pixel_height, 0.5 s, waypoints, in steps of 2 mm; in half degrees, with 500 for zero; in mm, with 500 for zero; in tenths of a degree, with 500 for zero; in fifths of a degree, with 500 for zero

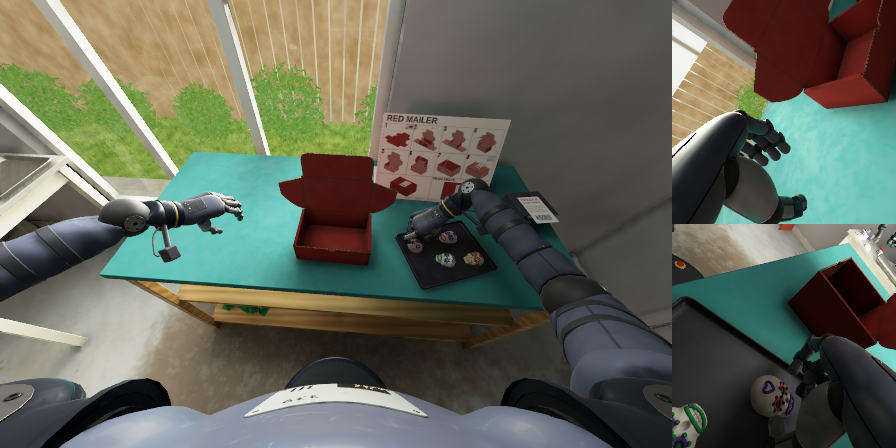R 267 621 400, -1 100 3, -98 0 -22, 30, tips 16 16 108, 16 79 108, 6 44 74, -10 40 66, -22 39 60. L -298 493 378, 3 95 31, -76 22 -61, 47, tips 15 -16 125, 21 -78 125, 4 -78 126, -13 -78 121, -27 -80 109. Base. Head 0 53. Camera 1449, 0 80 61, 100 0 0

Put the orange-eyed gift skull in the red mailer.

R413245399500500500492t500505499i500495499m500500500r500500500l500500500 L228222477500500500501t500500500i500500500m500500500r500500500l500500500 B500500500
